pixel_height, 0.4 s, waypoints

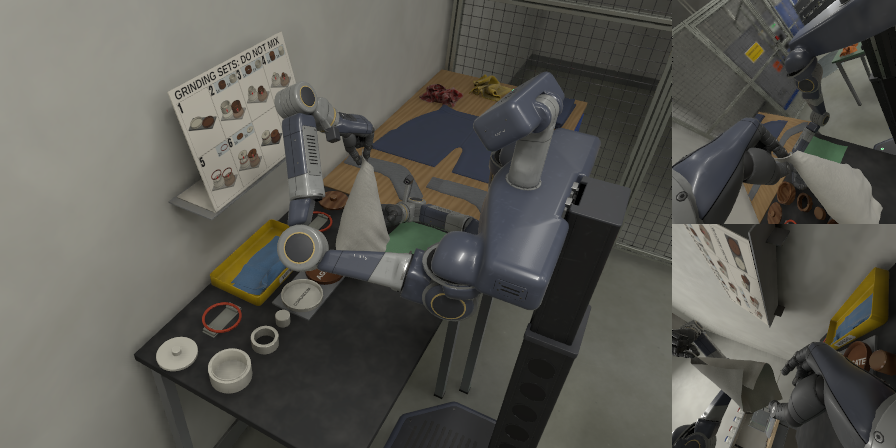R 133 988 1259, -7 -43 -90, -100 0 8, 27, tips 15 18 124, 15 76 126, 7 44 75, -10 40 66, -21 39 59. L 65 697 1109, 18 97 14, -88 22 -42, 0, tips 13 -40 125, 17 -52 126, 7 -45 63, -10 -43 56, -22 -42 51. Base. Camera 1170, 0 63 78, 100 -1 0

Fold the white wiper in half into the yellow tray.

R381213197497493500499t500500500i500499500m500500500l499500499 L364157476t502487496i502512495m500500500r500500500l501501501 B500500500
